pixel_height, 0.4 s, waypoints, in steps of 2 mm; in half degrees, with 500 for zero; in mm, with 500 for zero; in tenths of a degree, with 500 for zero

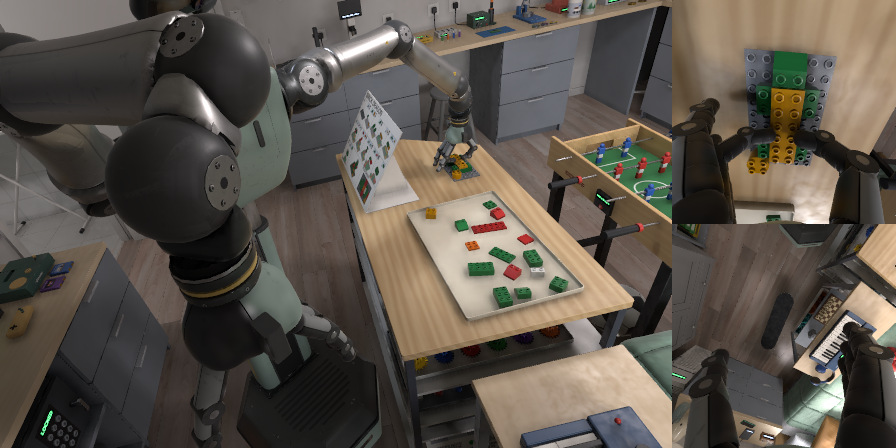R -119 346 216, 0 100 0, 72 0 69, 126, tips 0 -75 145, 23 74 147, 0 74 147, -23 74 147. L 315 799 1331, -2 100 0, 99 2 16, 17, tips 0 19 128, 23 -79 145, 0 -16 130, -23 -83 144. Base. Camera 1631, -11 60 79, 99 17 0

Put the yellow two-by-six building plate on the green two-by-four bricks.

R274386642500500500500 L457161415500500501497t500500500i500501500m500501500r500499500 B500500500
